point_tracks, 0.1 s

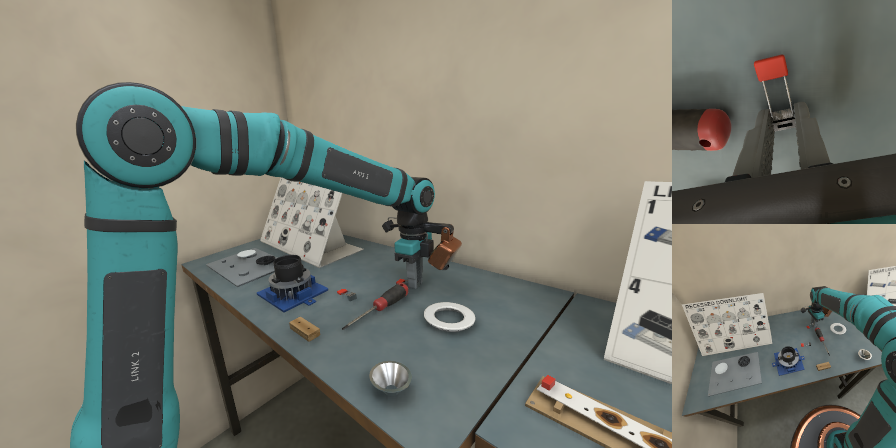R 202 145 805, 11 95 28, 64 -28 72, 20. Camera 399, -11 -95 -28
0: (412.5, 235.5, 0.772)
1: (410.8, 283.3, 0.791)
2: (417.9, 276.9, 0.819)

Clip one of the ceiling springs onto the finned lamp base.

0: (410.1, 231.7, 0.769)
1: (410.2, 278.2, 0.795)
2: (413.8, 274.9, 0.810)
